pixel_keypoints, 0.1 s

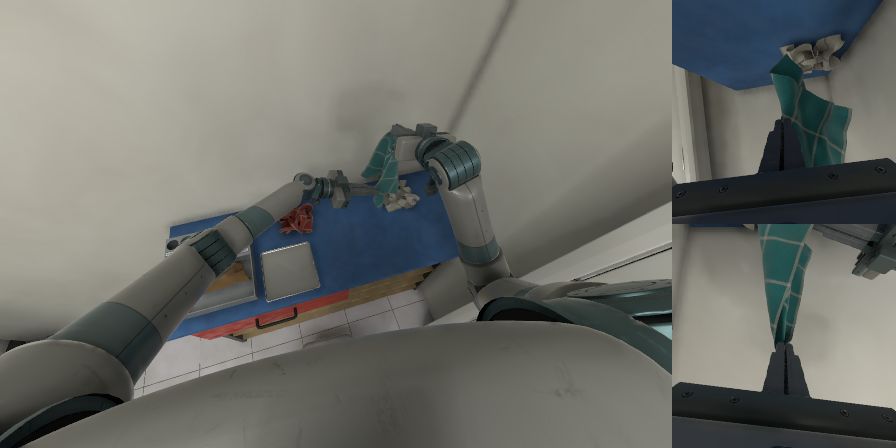R 167 -255 647, -20 -57 80, -98 11 -17, 2. L 137 -118 836, 93 -1 37, -22 -83 51, 2. Base. Head -12 58. Camera 1610, 0 -53 -85

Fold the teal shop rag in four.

R580379500564360502555359499 L505447487535446491536450497
